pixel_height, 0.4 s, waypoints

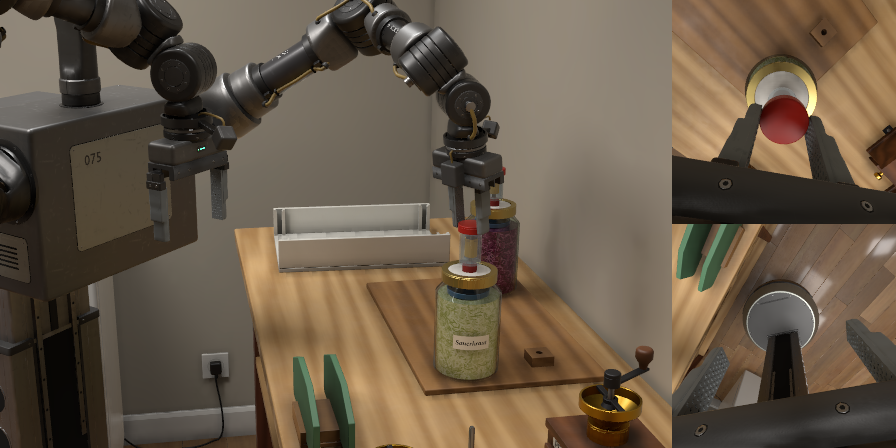R -203 417 1335, 0 100 0, -55 0 -84, 110. L 217 489 1555, 10 99 9, 66 0 -75, 42. Base. Camera 764, 0 30 95, 100 0 0

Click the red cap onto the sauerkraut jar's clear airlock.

R190220347 L469233255500500500490 B500500500
